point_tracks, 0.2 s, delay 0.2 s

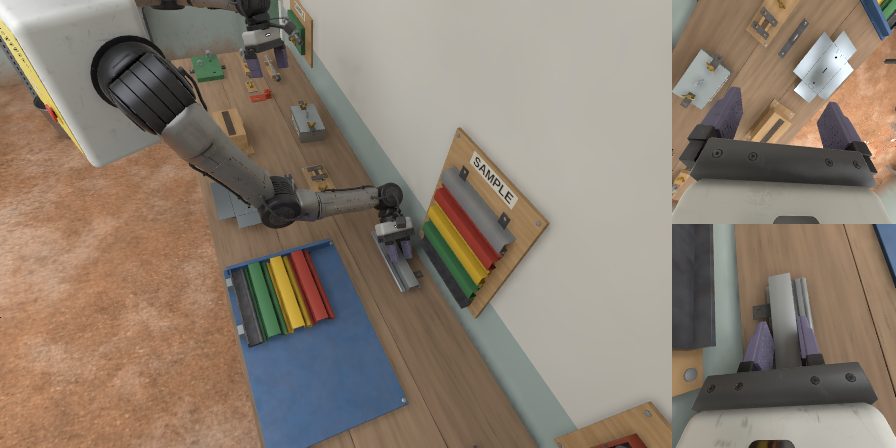R 185 91 1083, 24 97 -3, -94 23 -25, 31. L -191 -450 1102, 18 83 52, -61 51 -60, 94. Base. Camera 920, 5 -63 -77
0: (389.8, 214.1, 1.086)
1: (408.1, 252.9, 1.090)
2: (392.0, 257.3, 1.077)
10: (257.0, 21.2, 1.039)
11: (254.3, 72.7, 1.067)
12: (282.6, 62.3, 1.136)
base: (0.000, 0.000, 0.000)

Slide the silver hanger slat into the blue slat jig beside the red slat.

0: (390.7, 210.4, 1.074)
1: (404.3, 251.0, 1.073)
2: (397.8, 252.7, 1.068)
10: (257.1, 21.2, 1.039)
11: (254.4, 72.7, 1.067)
12: (282.6, 62.3, 1.136)
